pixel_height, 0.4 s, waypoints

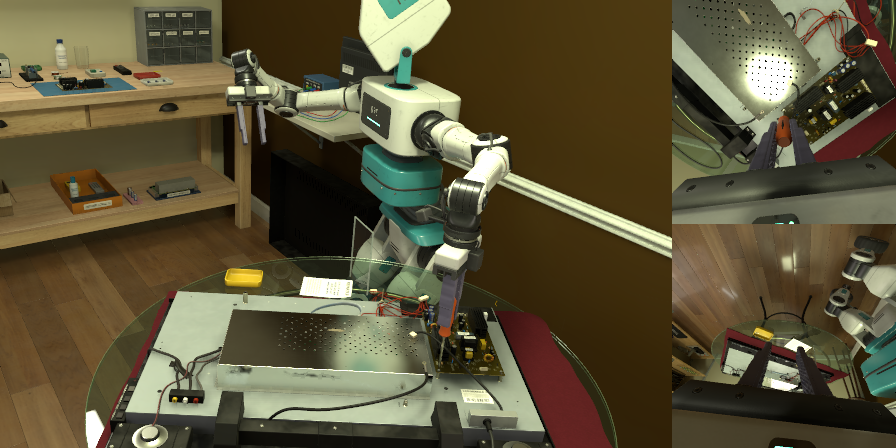R -213 580 1838, 20 82 -54, 93 0 36, 46. L 266 674 1058, 0 100 0, 52 0 86, 23. Base. Camera 888, 3 42 91, 100 -6 0

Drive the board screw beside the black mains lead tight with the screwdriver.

R253139308500500500500 L447318208501602500478
